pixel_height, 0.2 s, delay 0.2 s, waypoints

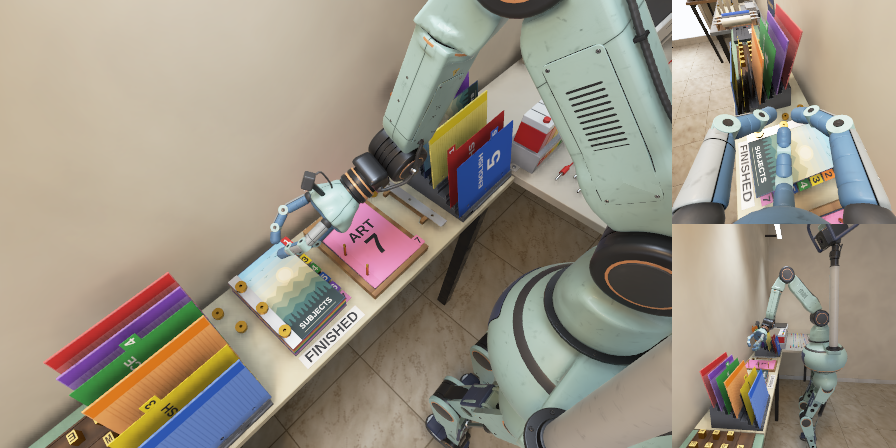R -128 588 365, -79 42 -43, -20 49 85, 19, tips 0 -18 147, 15 9 146, -15 9 147. Base. Camera 803, -5 82 57, 100 6 0

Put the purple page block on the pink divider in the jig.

R216255254532474495499t500499499i500500500m500500500 B500500500
